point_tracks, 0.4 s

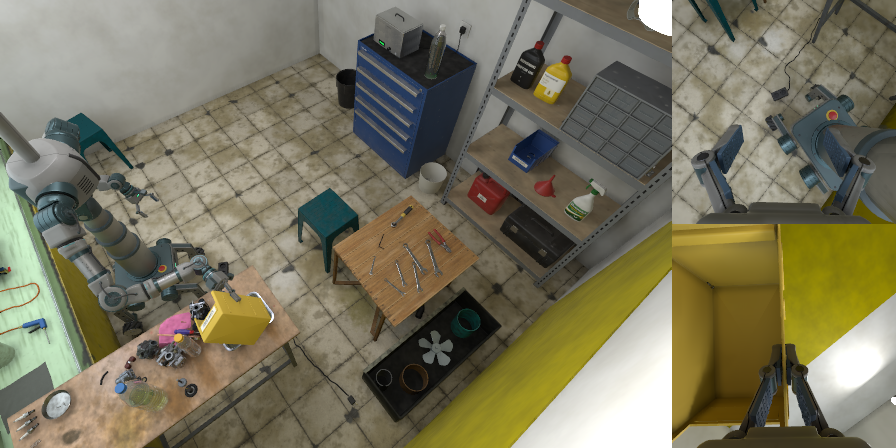R -393 298 1440, 76 59 -28, 55 -81 -21, 2. L -970 -80 1937, 46 58 67, -30 81 -51, 96. Base. Camera 2302, 0 -54 -84
0: (214.7, 279.4, 1.474)
1: (233.5, 301.0, 1.443)
2: (236.4, 296.6, 1.438)
10: (132.4, 193.4, 1.857)
11: (145.2, 216.8, 1.908)
12: (157.3, 199.4, 1.966)
base: (0.000, 0.000, 0.000)

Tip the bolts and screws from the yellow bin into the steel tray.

0: (213.3, 275.9, 1.514)
1: (230.7, 294.9, 1.465)
2: (233.0, 290.7, 1.462)
10: (132.4, 193.4, 1.857)
11: (145.2, 216.7, 1.908)
12: (157.3, 199.4, 1.966)
